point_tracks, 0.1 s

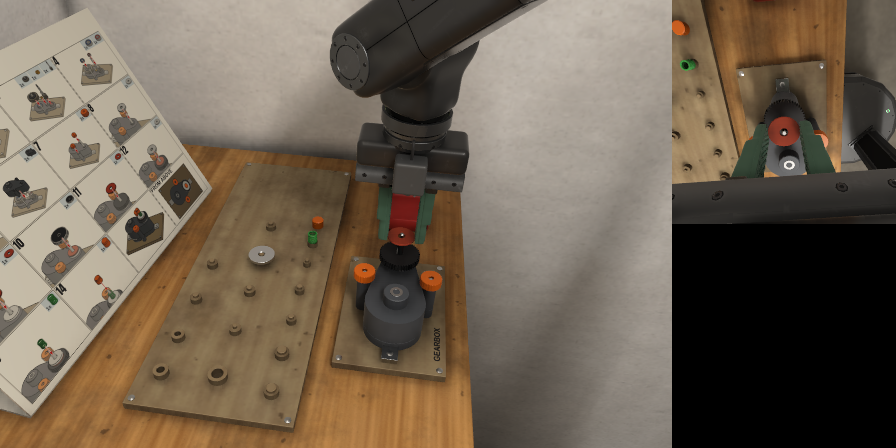R 76 6 651, -3 79 61, 99 11 -10, 30. Camera 498, 2 -79 -61
0: (413.0, 135.5, 0.577)
1: (379.4, 225.5, 0.653)
2: (423.4, 230.5, 0.648)

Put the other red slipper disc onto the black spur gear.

0: (412.3, 143.5, 0.584)
1: (382.7, 232.0, 0.659)
2: (418.9, 236.3, 0.655)
